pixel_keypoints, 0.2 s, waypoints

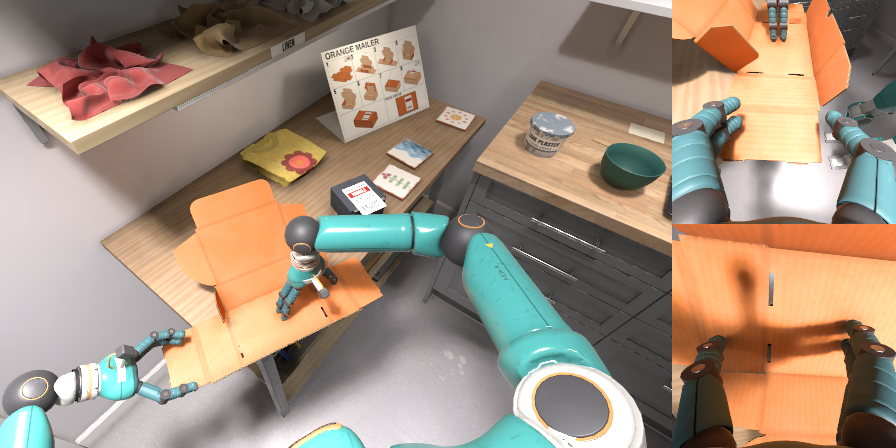R -66 172 861, -2 65 76, -81 44 -39, 126, tips 0 -75 145, 12 74 147, -12 74 147. L -313 281 732, 73 4 68, 48 68 -56, 94, tips 0 56 146, 12 -55 147, -12 -56 146. Base. Camera 1582, 2 -65 -76

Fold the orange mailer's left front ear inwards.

R469567504496584503446632506t500501500i500498501m500497501 L283746481359765480344683486t500500500i500500500m500501500 B500500500
